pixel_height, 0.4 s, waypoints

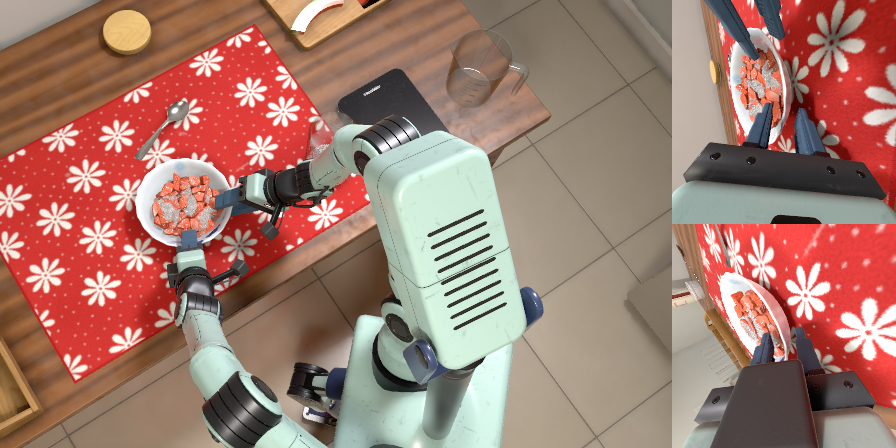R -78 1610 589, -72 70 2, 70 72 -1, 33. L -148 1610 504, -14 65 75, 12 76 -63, 33. Camera 1658, 8 94 32, 100 -8 0

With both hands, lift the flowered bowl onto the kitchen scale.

R228204049500500500467 L190244048500500500467
